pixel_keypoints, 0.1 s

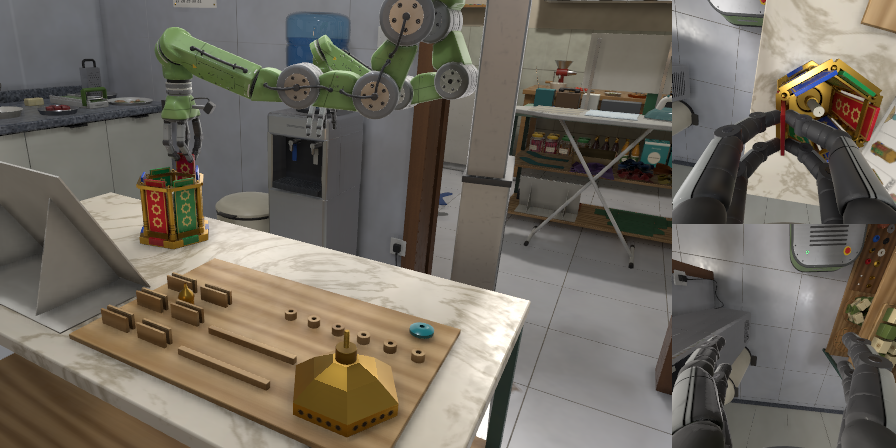R -47 -321 1733, -3 94 35, -33 32 -89, 126, tips 18 -74 147, 18 74 147, -18 74 147, -18 -74 147. L -375 -169 1274, -2 93 36, -30 33 -89, 0, tips 19 6 146, 18 -9 146, -18 -9 146, -18 7 146. Base. Camera 1315, 3 -94 -35

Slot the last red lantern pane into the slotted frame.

R486303500 L346336505348409505351407505t500486493i499522488m499521489r499480489 B500500500
